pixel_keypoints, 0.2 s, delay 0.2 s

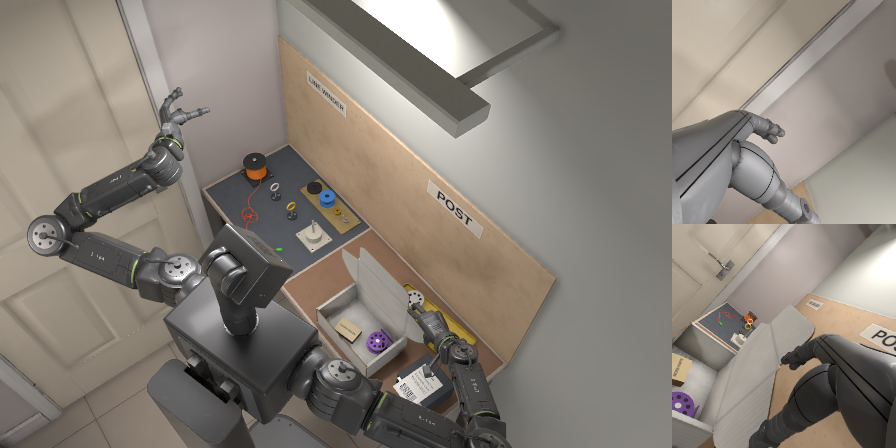R 217 266 1555, -15 17 97, -40 -91 9, 79, tips 12 -7 104, 19 84 106, 5 85 105, -8 34 56, -18 33 50. L -345 -293 1422, 65 -62 44, 76 51 -40, 81, tips 13 11 103, 20 -89 104, 5 -89 105, -8 -34 56, -18 -33 50. Base. Camera 1644, -1 -59 -81

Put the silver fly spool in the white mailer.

R600611561605639554578597559t500501500i500502500m500500500l500500499 L318356501371329501343303501t500500500i500500500m500500500r500500500l500500500 B500500500
